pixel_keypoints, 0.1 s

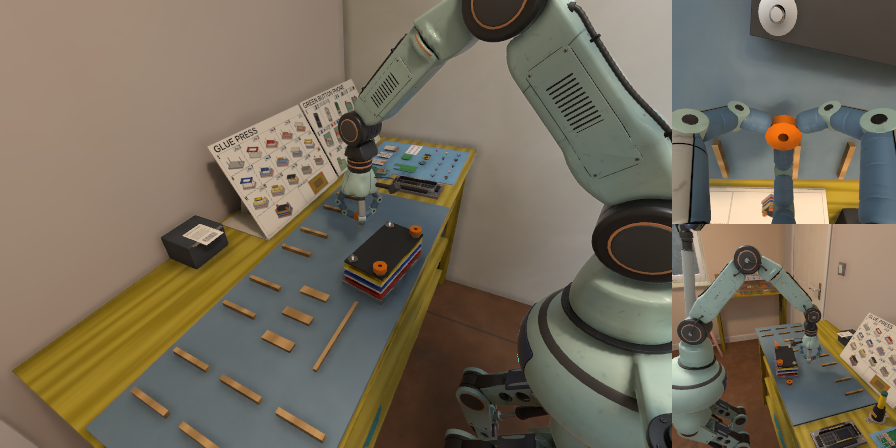R 62 -12 862, 4 81 58, -84 34 -42, 24, tips 0 -20 131, 18 10 131, -17 9 132. Base. Camera 575, -5 -82 -58

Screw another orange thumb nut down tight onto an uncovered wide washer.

R521434462525492465519500464t500505498i493496496m508496496
